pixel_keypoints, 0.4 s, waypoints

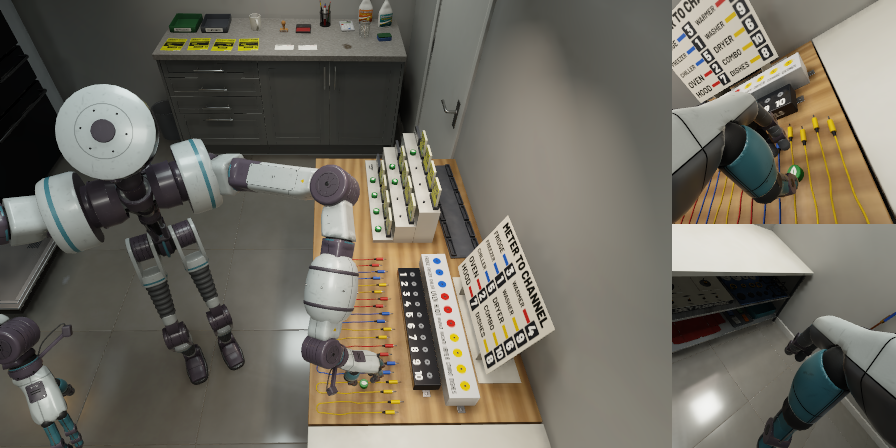R -659 480 1042, -1 68 74, 46 66 -60, 119, tips 21 -14 152, 30 130 154, 6 130 155. L 85 476 1287, 3 67 74, -96 22 -16, 37, tips 21 -29 153, 30 -87 155, 6 -87 155. Base. Camera 2194, 1 -68 -73

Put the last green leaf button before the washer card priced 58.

R214755502234745502239822501t500500500 L527701502517731501535723501t500501500m500500500 B497500501
